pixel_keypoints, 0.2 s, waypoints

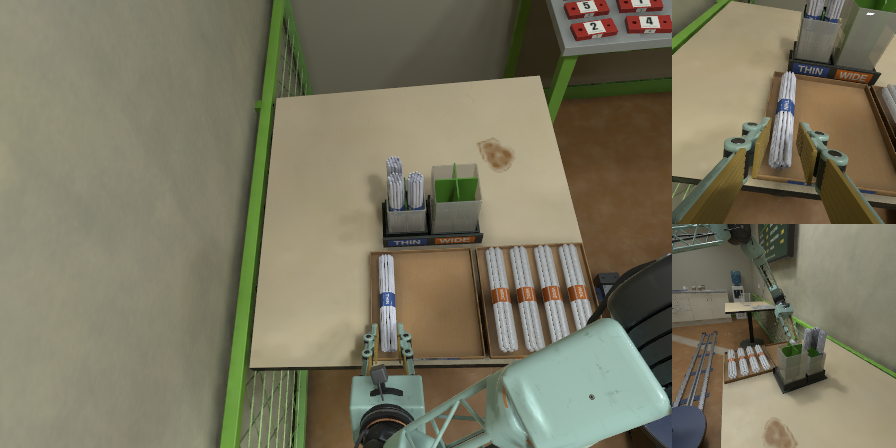R 105 229 1004, 9 -39 92, 99 -6 -12, 38. Camera 1070, -13 -49 -86

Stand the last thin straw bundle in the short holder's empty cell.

R551725508536668508565667508
